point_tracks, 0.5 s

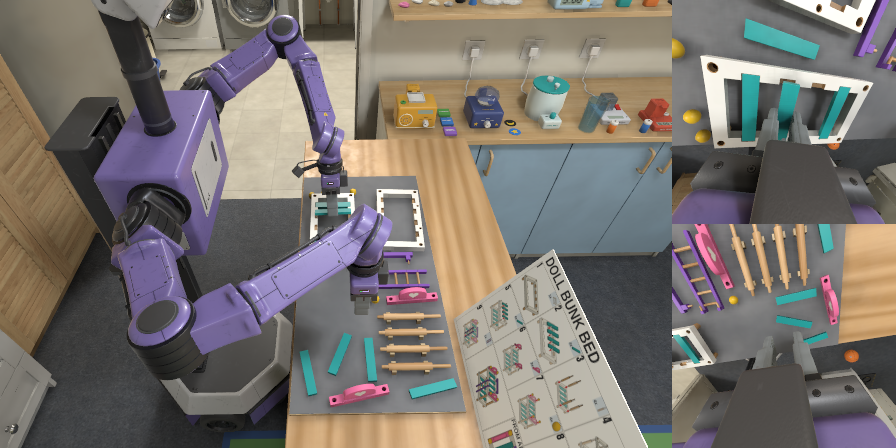R 51 157 865, 1 69 72, 1 72 -69, 27. L -9 -42 1219, 5 84 54, 0 54 -84, 19. Base. Camera 926, -1 -69 -72
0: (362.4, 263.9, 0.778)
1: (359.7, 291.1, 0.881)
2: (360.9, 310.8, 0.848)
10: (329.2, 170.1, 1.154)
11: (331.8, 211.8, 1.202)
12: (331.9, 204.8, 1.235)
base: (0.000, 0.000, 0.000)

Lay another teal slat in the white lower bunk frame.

0: (362.1, 263.8, 0.778)
1: (359.5, 291.1, 0.881)
2: (360.7, 310.7, 0.848)
10: (329.5, 172.2, 1.158)
11: (332.1, 211.9, 1.215)
12: (332.2, 208.3, 1.232)
base: (0.000, 0.000, -0.001)
